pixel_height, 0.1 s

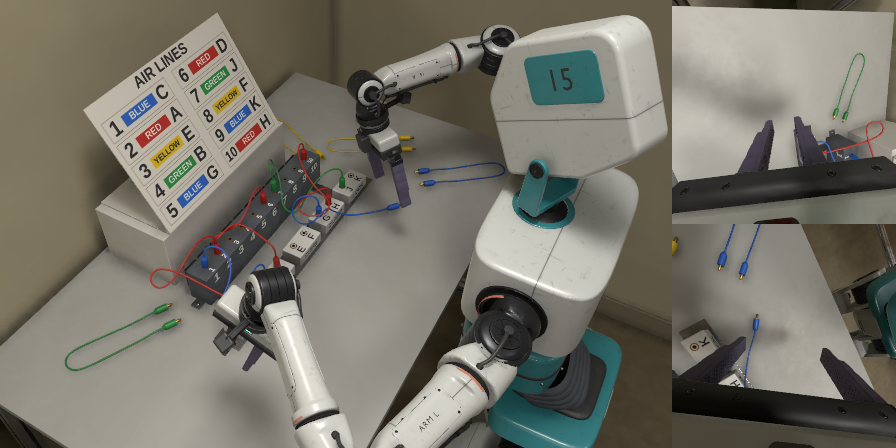R 134 1041 1119, 27 96 -11, 37 -20 -91, 128. L -166 1016 651, -30 94 17, -82 -34 46, 36. Base. Camera 1173, 1 72 69, 100 -1 0

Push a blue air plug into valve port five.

R391179138514502494500 L238354157500500500500
